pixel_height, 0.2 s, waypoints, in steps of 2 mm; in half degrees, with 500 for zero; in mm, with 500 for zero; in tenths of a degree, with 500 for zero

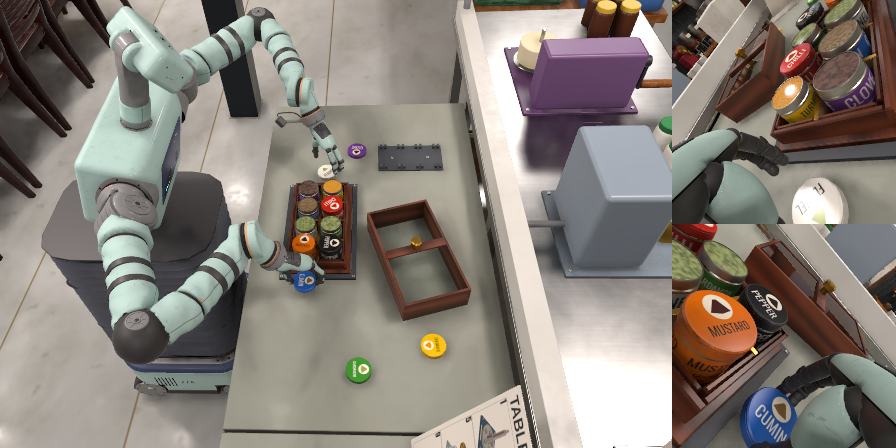R -131 1036 701, 0 100 0, 100 0 6, 47, tips 14 14 104, 19 74 108, 4 72 105. L -80 1027 1081, 0 100 0, -68 0 73, 72, tips 13 3 104, 20 -82 105, 5 -82 105. Base. Camera 1873, -4 77 64, 100 5 0

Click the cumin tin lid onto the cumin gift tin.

R300263439500500500486t502532490i499489500m500476494 L325161423500500500501t499500499i500500500m500500500 B500500500
